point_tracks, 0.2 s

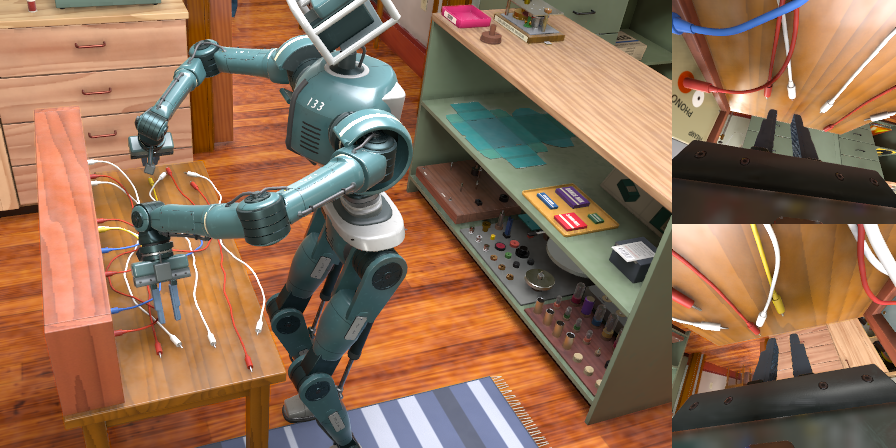R -513 -174 1964, -27 34 90, -93 16 -34, 18. L -346 190 1477, 17 98 6, 92 -18 35, 21. Base. Camera 1979, 7 -81 -58
0: (150.3, 140.7, 1.856)
1: (155.7, 159.0, 1.970)
2: (141.7, 160.8, 1.957)
10: (157.3, 258.1, 1.470)
11: (177.9, 312.6, 1.484)
12: (158.1, 317.1, 1.470)
base: (0.000, 0.000, 0.000)

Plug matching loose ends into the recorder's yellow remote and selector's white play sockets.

0: (151.1, 144.6, 1.858)
1: (156.6, 162.6, 1.973)
2: (141.5, 164.6, 1.958)
10: (157.7, 259.6, 1.472)
11: (179.9, 313.7, 1.488)
12: (156.3, 318.9, 1.471)
